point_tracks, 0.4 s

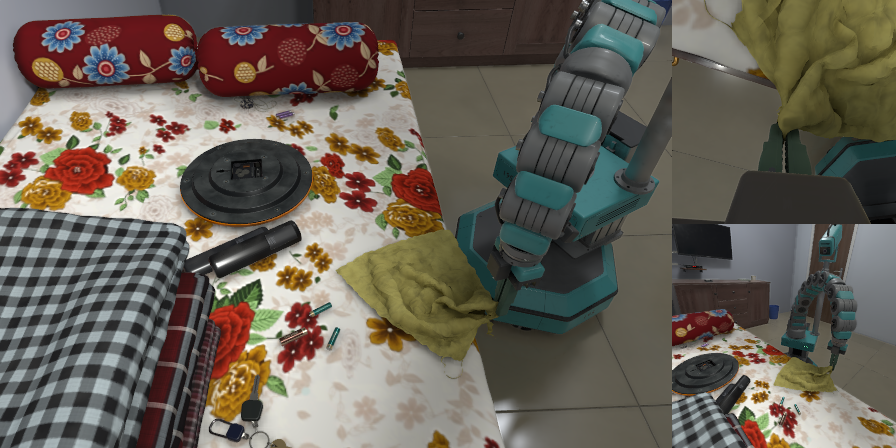R 280 140 891, 0 71 71, -26 -68 68, 3. Camera 771, -1 -71 -70
0: (516.6, 258.7, 0.807)
1: (502.7, 310.4, 0.884)
2: (496.3, 300.0, 0.899)

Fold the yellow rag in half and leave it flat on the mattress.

0: (509.3, 243.0, 0.787)
1: (495.1, 297.3, 0.864)
2: (491.3, 287.2, 0.879)
